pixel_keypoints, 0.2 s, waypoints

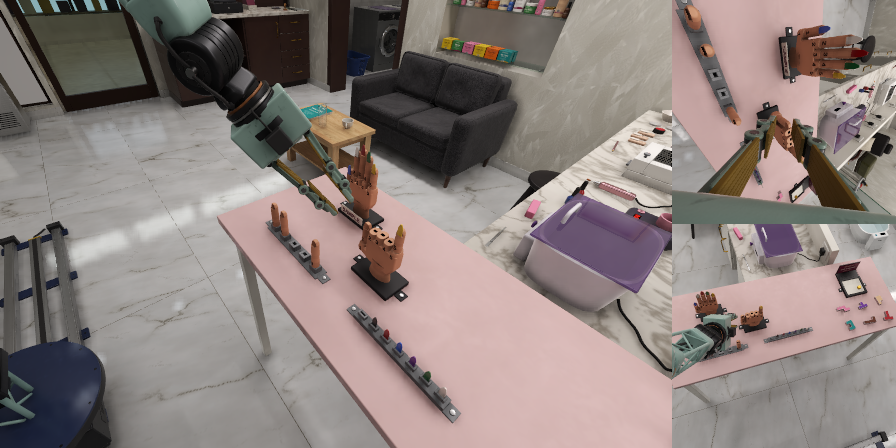R 0 -55 658, 58 59 57, 77 -62 -15, 32. Camera 1395, 3 -76 -65

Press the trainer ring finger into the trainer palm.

R462399500487471501504447518
